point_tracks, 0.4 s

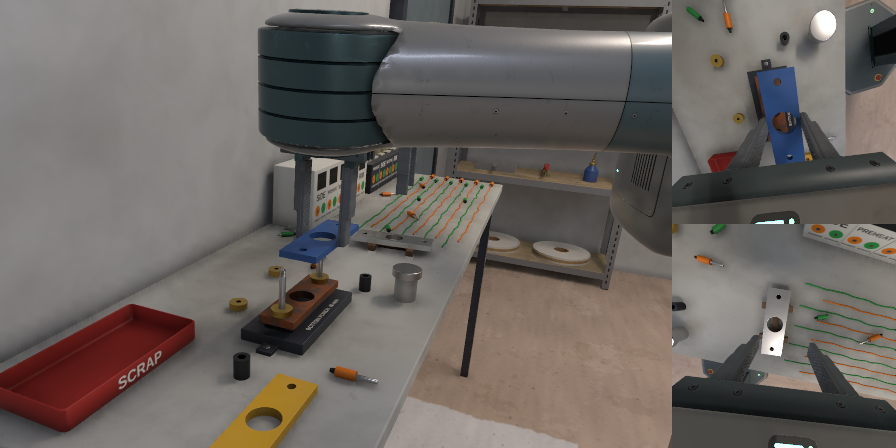R 154 -88 1166, -5 95 29, 28 -27 92, 84. L -20 15 788, -6 95 29, 92 16 -35, 56. Base. Camera 1194, 6 -95 -29
0: (409.4, 129.1, 1.130)
1: (400.5, 188.3, 1.118)
2: (407.9, 179.0, 1.214)
10: (326.3, 153.3, 0.753)
11: (345.3, 237.1, 0.775)
12: (299.2, 228.5, 0.801)
base: (0.000, 0.000, 0.000)

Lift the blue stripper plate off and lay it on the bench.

0: (409.6, 128.9, 1.130)
1: (400.7, 188.2, 1.117)
2: (408.0, 178.8, 1.213)
10: (382.0, 183.0, 0.740)
11: (396.8, 266.7, 0.763)
12: (354.5, 258.4, 0.786)
